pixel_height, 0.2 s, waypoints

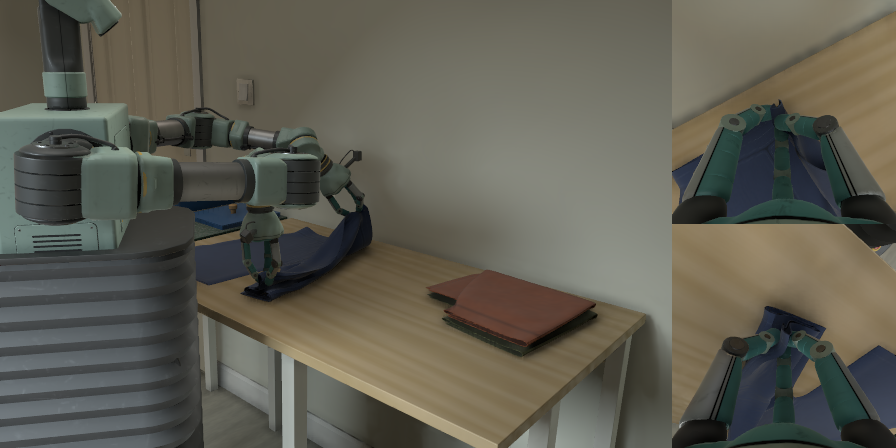R -151 473 1269, 4 100 -5, -73 6 68, 0, tips 0 -12 148, 4 3 148, -5 3 149. L 70 398 1601, 64 74 20, 61 -33 -72, 10, tips 0 -4 138, 12 -12 149, -13 -11 149. Base. Camera 519, 0 27 96, 100 -1 0

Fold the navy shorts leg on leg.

R262269064501500501548t500533477i463478463m539478461 L358207122500500499490t500497498i497506498m503505498 B500500500
